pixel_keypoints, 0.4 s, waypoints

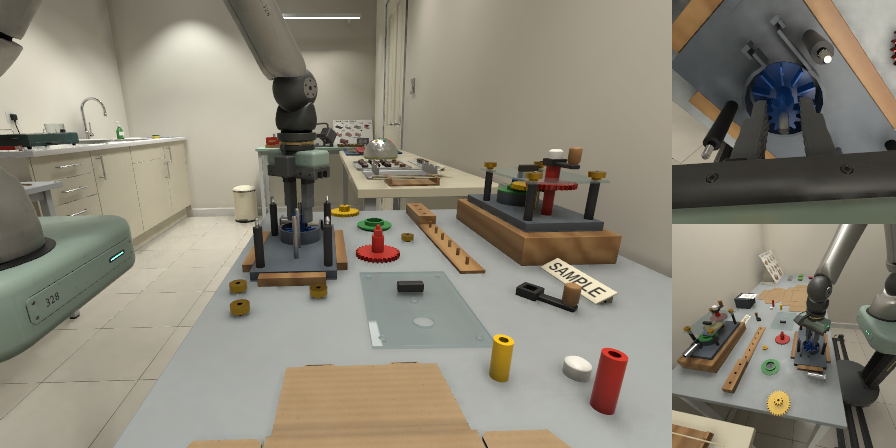R -69 -18 663, 1 96 28, 82 15 -54, 26. Base. Camera 1029, -1 -96 -28

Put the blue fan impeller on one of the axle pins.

R460390499452482505475488495 B500500500
